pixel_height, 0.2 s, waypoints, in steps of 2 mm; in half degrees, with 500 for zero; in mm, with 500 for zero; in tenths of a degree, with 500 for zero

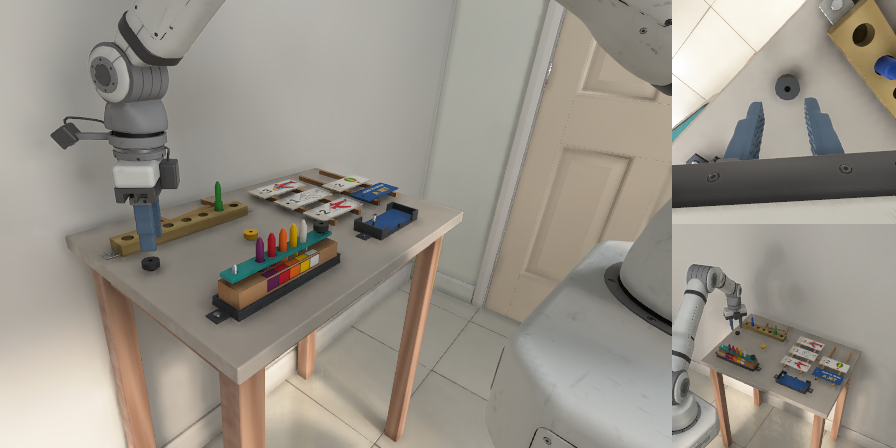R -253 272 519, 0 100 0, -23 0 97, 35. Base. Camera 1090, 3 41 91, 100 -7 0

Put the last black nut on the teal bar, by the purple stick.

R147246400500490501500
